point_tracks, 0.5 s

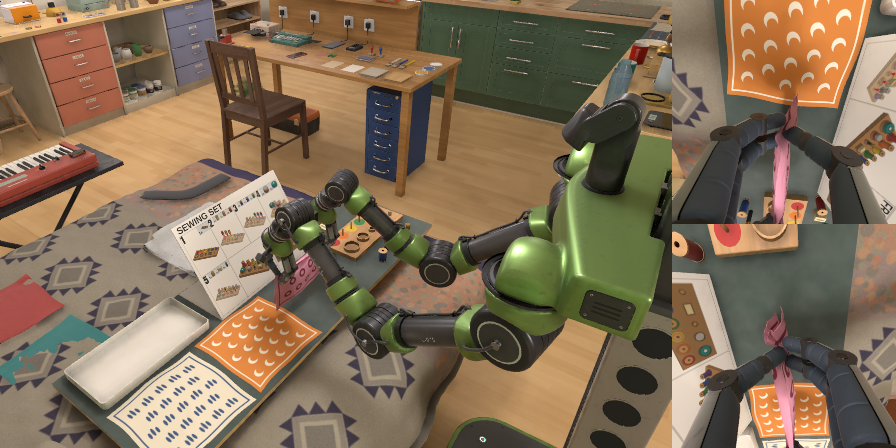R -39 59 1509, 1 83 56, 82 32 -48, 0, tips 0 -6 142, 12 7 145, -12 8 145. L -151 146 1380, 4 84 54, -81 -29 50, 0, tips 0 6 141, 12 -6 144, -12 -6 144. Base. Camera 1042, -1 -83 -56
0: (321.1, 209.3, 1.441)
1: (319.6, 241.5, 1.513)
2: (324.9, 243.7, 1.504)
3: (0.000, -0.006, 0.142)
4: (0.012, 0.007, 0.145)
5: (-0.012, 0.008, 0.145)
10: (276.2, 240.3, 1.315)
11: (277.7, 274.5, 1.385)
12: (283.2, 277.0, 1.375)
13: (0.000, 0.006, 0.141)
14: (0.012, -0.006, 0.144)
15: (-0.012, -0.006, 0.144)
base: (0.000, 0.000, 0.000)

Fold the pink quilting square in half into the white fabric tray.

0: (320.9, 209.4, 1.441)
1: (319.5, 241.5, 1.514)
2: (324.8, 243.8, 1.504)
3: (0.000, 0.010, 0.133)
4: (0.012, -0.006, 0.138)
5: (-0.012, -0.006, 0.138)
10: (275.7, 240.4, 1.315)
11: (277.4, 274.6, 1.385)
12: (282.8, 277.1, 1.375)
13: (0.000, -0.008, 0.134)
14: (0.012, 0.006, 0.138)
15: (-0.012, 0.006, 0.138)
base: (0.005, 0.132, 0.000)
